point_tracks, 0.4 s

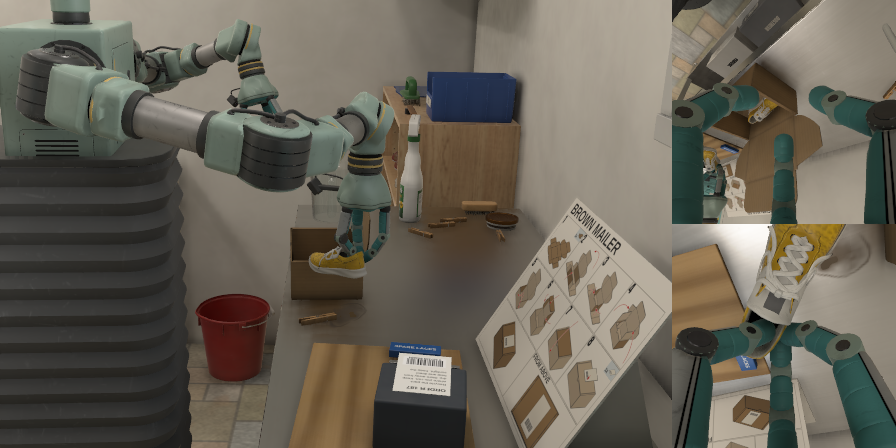R 45 54 1381, -3 96 29, 75 -17 64, 2, tips 0 -16 145, 6 0 145, -5 0 145. L -154 -192 1818, 24 97 6, 23 -12 97, 46, tips 0 31 147, 27 -15 146, -27 -16 147. Base. Camera 1487, 2 -95 -30
0: (363.3, 187.3, 1.347)
1: (356.3, 255.2, 1.374)
2: (365.5, 252.7, 1.388)
3: (0.000, -0.016, 0.145)
4: (0.006, 0.000, 0.145)
5: (-0.005, 0.000, 0.145)
10: (255.3, 88.6, 1.810)
11: (272.5, 139.3, 1.850)
12: (263.7, 139.9, 1.786)
13: (0.000, 0.031, 0.147)
14: (0.027, -0.015, 0.146)
15: (-0.027, -0.016, 0.147)
base: (0.000, 0.000, 0.000)

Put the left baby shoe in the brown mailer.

0: (337.8, 169.6, 1.467)
1: (329.3, 231.1, 1.501)
2: (342.0, 230.9, 1.504)
3: (0.000, -0.009, 0.141)
4: (-0.009, -0.006, 0.135)
5: (0.009, -0.005, 0.136)
10: (255.2, 88.5, 1.810)
11: (272.4, 139.3, 1.850)
12: (263.6, 139.8, 1.786)
15: (-0.026, -0.015, 0.147)
